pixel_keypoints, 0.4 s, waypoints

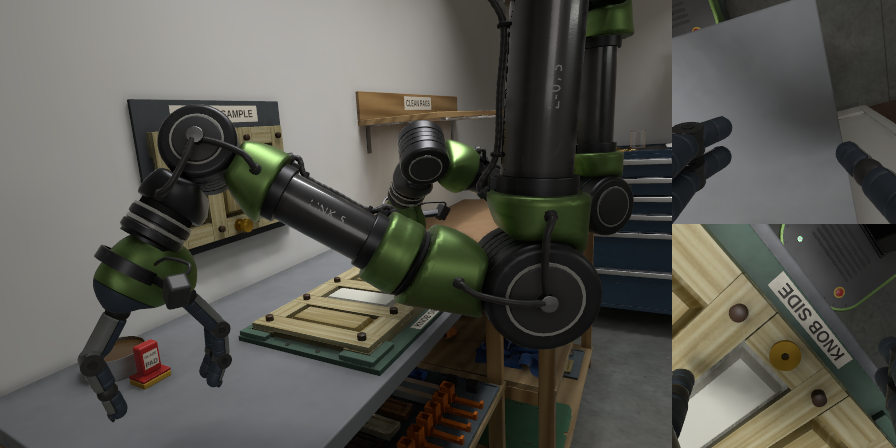R 126 99 795, 9 98 19, 36 15 -92, 126, tips 0 -74 146, 12 73 147, -12 73 147. L -170 160 452, 8 98 19, -81 18 -56, 74, tips 0 46 146, 12 -45 147, -12 -45 146. Base. Camera 320, -9 -98 -19

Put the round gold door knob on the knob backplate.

R573454600562537575593556619t500518499i500482499m500482499 L311565500278766497377711503t500500500i500500500m500500501 B500500500
